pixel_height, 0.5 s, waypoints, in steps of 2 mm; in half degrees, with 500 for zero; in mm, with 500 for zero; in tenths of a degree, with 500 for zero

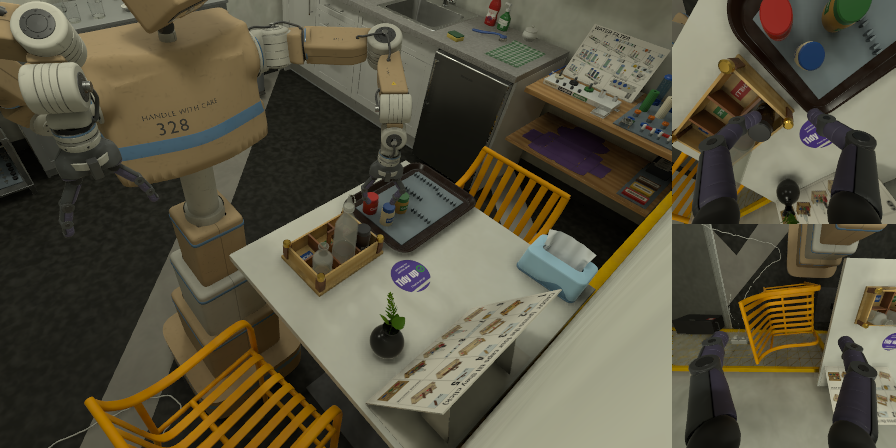R -363 541 530, 0 100 0, 77 0 64, 126, tips 0 -74 146, 0 74 147. L 188 834 912, 0 100 0, 100 0 1, 54, tips 0 36 146, 0 -35 146. Base. Camera 1947, 5 72 69, 100 -6 0

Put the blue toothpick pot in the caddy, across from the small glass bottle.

R111210703i500500500 L390194545500465500501t500500500i500500500 B500500500
